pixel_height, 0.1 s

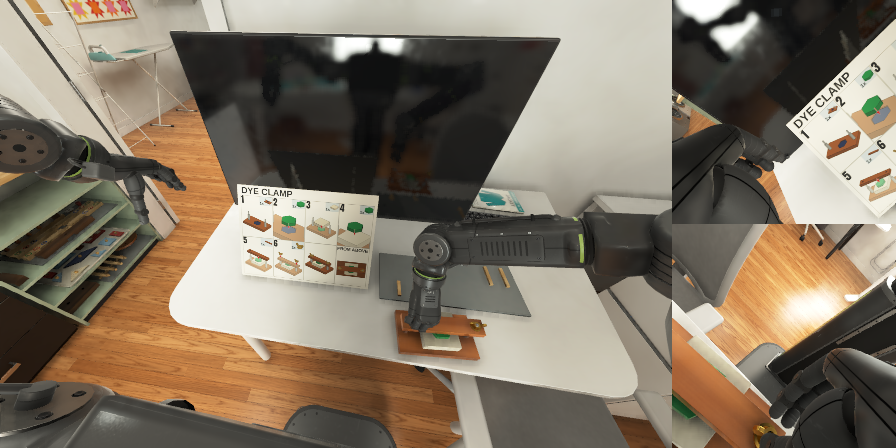R 202 533 217, 1 98 21, -6 21 -98, 12, tips 13 27 104, 18 51 105, 4 52 105, -10 52 102, -23 54 92. L -334 282 333, 0 100 0, -17 0 -99, 81, tips 13 10 103, 18 -89 104, 3 -90 105, -11 -90 102, -24 -88 86. Base. Camera 664, 0 72 70, 100 0 0

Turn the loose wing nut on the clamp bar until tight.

R420313132499492499501t500501501i500499500m500500500r500500500 L162201382 B500500500
